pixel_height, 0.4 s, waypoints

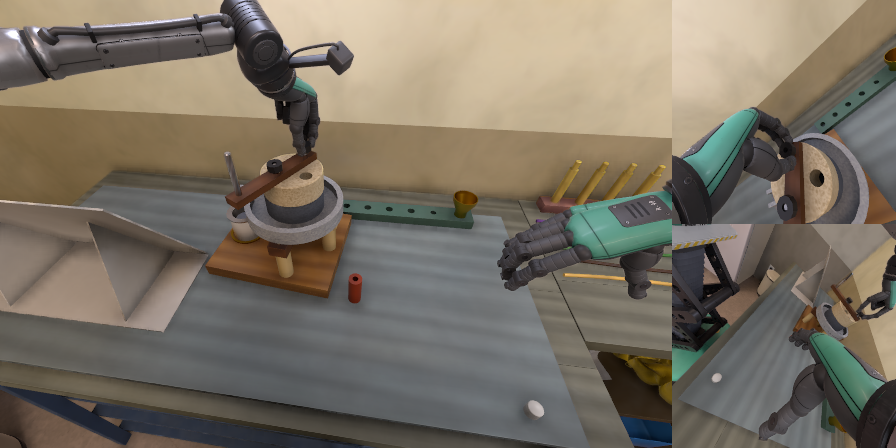R 290 323 221, 0 100 0, -99 0 13, 96, tips 15 -27 114, 21 120 115, 4 120 116, -13 121 113, -28 117 92. L -61 271 504, -2 100 0, -24 0 -97, 19, tips 16 -29 124, 24 -61 125, 7 -63 126, -10 -42 56, -22 -42 51. Base. Head 8 38. Camera 538, -1 68 73, 100 1 0

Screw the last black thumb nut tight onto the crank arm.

R569288216t500499499i500500500m500500500r500500500l500501500 L302142268499589500485t499490497i499506499m500506498r500500500l500500500 B500500500 E499500
